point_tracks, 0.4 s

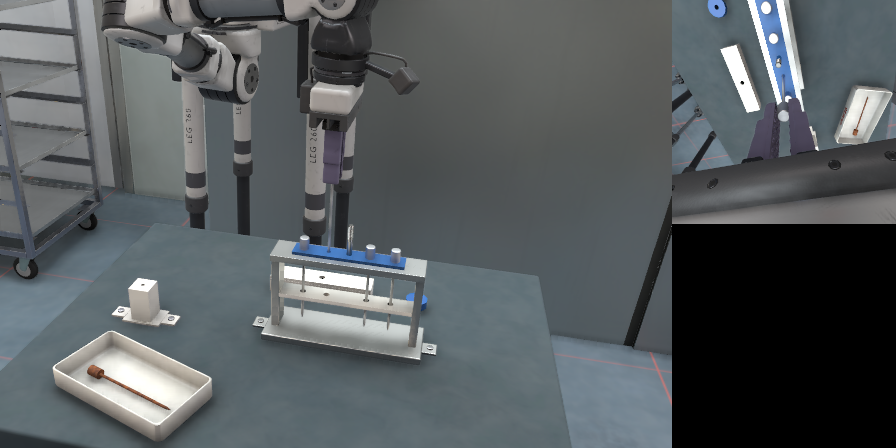R -4 -69 807, -7 89 44, -19 43 -88, 11. Base. Camera 562, 5 -89 -45
0: (338.2, 79.0, 0.753)
1: (334.2, 166.3, 0.820)
2: (329.5, 174.7, 0.793)
base: (0.000, 0.000, 0.000)

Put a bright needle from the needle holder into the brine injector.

0: (335.0, 132.7, 0.783)
1: (330.7, 214.2, 0.846)
2: (327.7, 220.5, 0.828)
